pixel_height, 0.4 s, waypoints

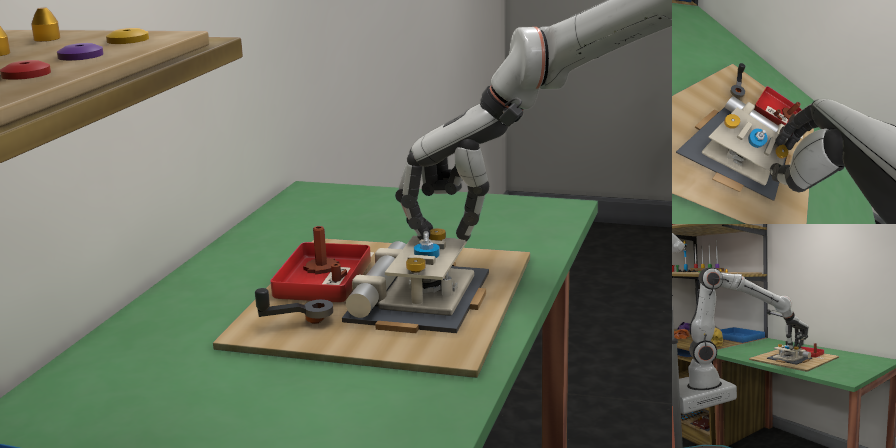R 132 551 1483, -1 100 1, -93 -1 36, 39, tips 21 39 177, 34 97 179, 9 100 180, -14 57 94, -30 55 85. Base. Camera 659, -2 34 94, 100 6 0

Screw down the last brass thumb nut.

R446228102499499499484t500501500i500493499m501489497r500500499l500501500 B500500500
